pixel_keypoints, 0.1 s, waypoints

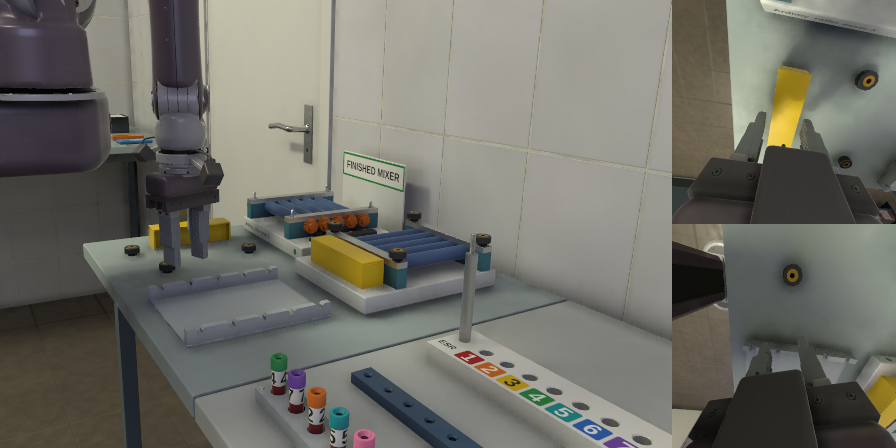R -223 43 920, -1 97 25, 63 -19 76, 39. L -271 -8 1154, -3 97 25, 50 23 -83, 50. Base. Camera 339, 3 -97 -25

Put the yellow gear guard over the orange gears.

R346423500 L353397500358496514352489487 B501500500
